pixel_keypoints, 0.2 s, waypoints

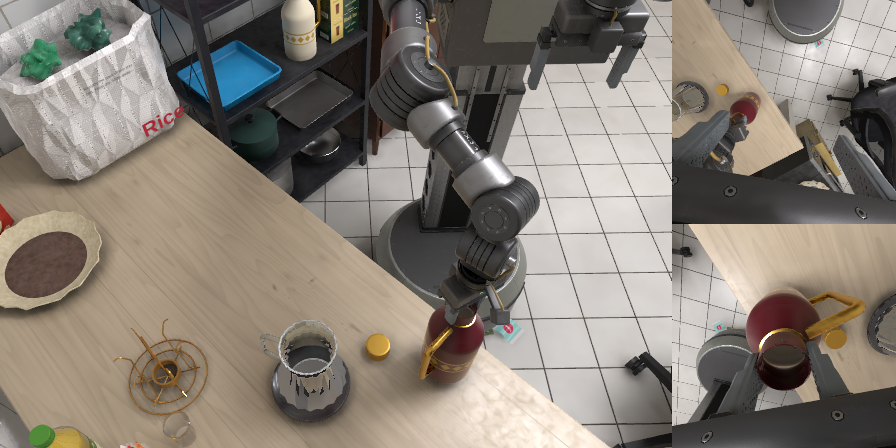R 236 160 1003, 1 59 81, -86 41 -29, 46. L 360 -219 818, 2 60 80, 100 -2 -1, 110. Camera 1151, -1 -60 -80

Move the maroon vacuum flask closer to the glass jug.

R637577500637616499613637502 L765173501
